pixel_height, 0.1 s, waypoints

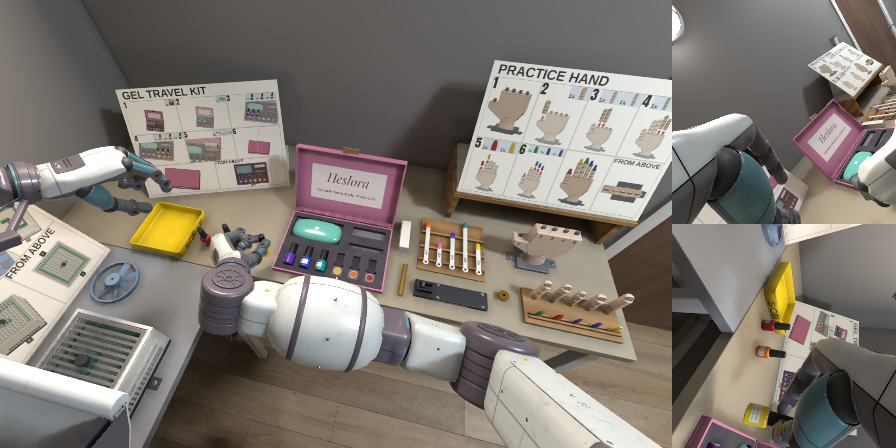R -182 640 406, 45 57 69, -85 2 53, 0, tips 21 43 153, 24 73 155, 9 54 82. L -358 478 410, 31 91 29, -66 43 -61, 19, tips 21 -30 153, 23 -85 155, 8 -54 93. Base. Head 13 54. Camera 742, 0 81 58, 100 0 0

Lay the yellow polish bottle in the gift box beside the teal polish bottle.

R276234129465495516500t502508498i501493498m500500497 L153195264499500501501t500500500i500501500m500499500 B499499500 E500499
